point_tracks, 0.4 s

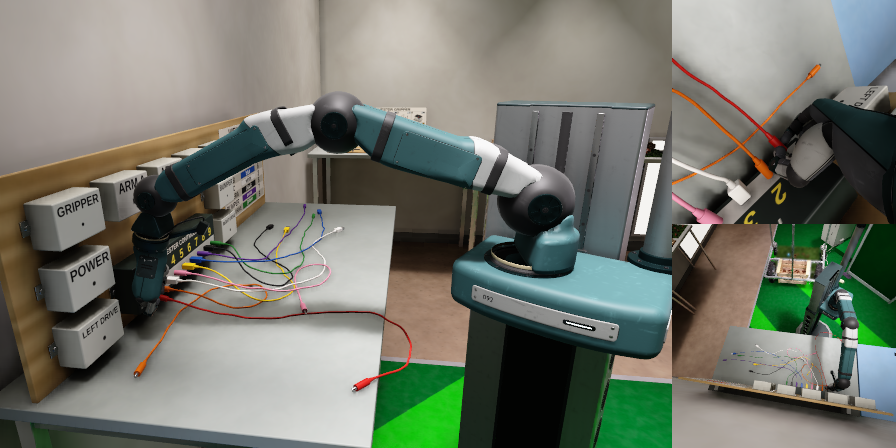R -367 154 936, -21 52 83, -12 83 -55, 2, tips 19 33 108, 19 55 108, 7 46 63. Base. Camera 491, -1 -95 -31
0: (148.4, 273.0, 0.837)
1: (157.5, 293.1, 0.942)
2: (153.9, 303.1, 0.930)
3: (0.019, 0.033, 0.108)
4: (0.019, 0.055, 0.108)
5: (0.007, 0.046, 0.063)
base: (0.000, 0.000, 0.000)

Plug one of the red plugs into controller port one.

0: (148.5, 273.1, 0.837)
1: (157.4, 293.7, 0.942)
2: (154.1, 302.6, 0.931)
3: (0.019, 0.041, 0.103)
4: (0.020, 0.046, 0.103)
5: (0.007, 0.046, 0.062)
